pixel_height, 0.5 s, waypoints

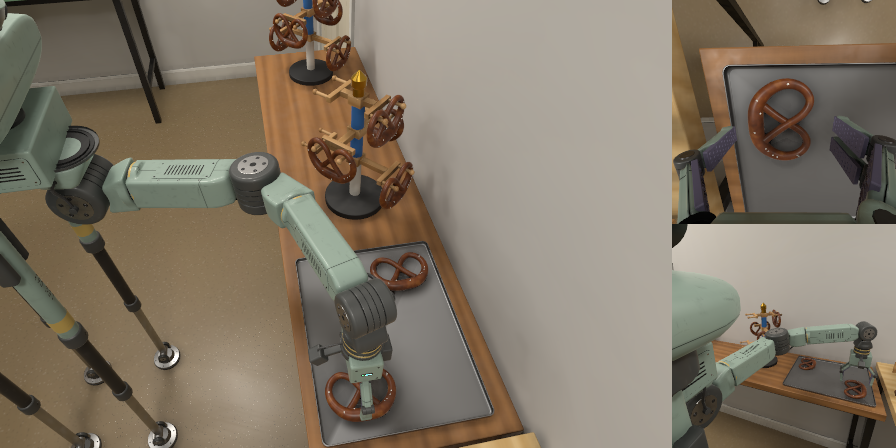R 39 811 345, 0 100 -1, -16 1 99, 111. Base. Camera 871, 0 74 67, 100 0 0

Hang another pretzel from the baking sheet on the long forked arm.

R361385055501501500500 B500500500
